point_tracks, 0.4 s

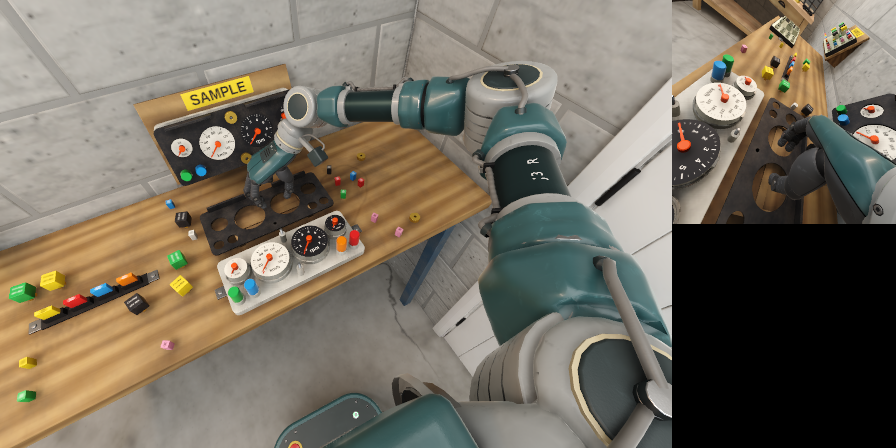R -141 -61 676, 0 57 82, -93 30 -20, 42, tips 15 19 124, 24 75 125, 6 76 125, -10 40 66, -21 39 59. Base. Camera 596, 0 -57 -82
0: (262.6, 157.2, 0.577)
1: (286.5, 192.8, 0.682)
2: (260.2, 200.4, 0.670)
3: (0.015, 0.019, 0.124)
4: (0.024, 0.075, 0.125)
5: (0.006, 0.076, 0.125)
6: (-0.010, 0.040, 0.066)
7: (-0.021, 0.039, 0.059)
base: (0.000, 0.000, 0.000)

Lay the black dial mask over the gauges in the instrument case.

0: (252.0, 163.8, 0.607)
1: (275.8, 195.6, 0.715)
2: (250.7, 205.7, 0.697)
3: (0.015, 0.017, 0.124)
4: (0.024, 0.076, 0.125)
6: (-0.011, 0.040, 0.066)
7: (-0.022, 0.039, 0.059)
